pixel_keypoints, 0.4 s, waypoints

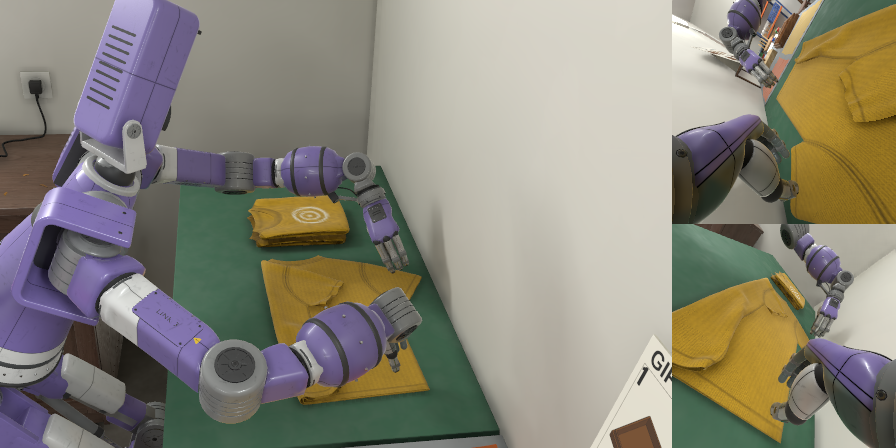R 106 250 1424, 21 80 56, -14 -54 83, 31, tips 15 25 124, 21 70 125, 4 71 125, -12 71 122. L 126 84 1716, 39 81 45, -12 -44 89, 35, tips 16 -22 125, 21 -72 125, 4 -72 126, -12 -73 122. Base. Camera 985, 4 -87 -50

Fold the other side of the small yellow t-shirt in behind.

R570628508577711509570687506t500499500i500499500m500497500r500500500 L549493507566549505571565509t500499500i500500500m500500500r500500500 B500500500
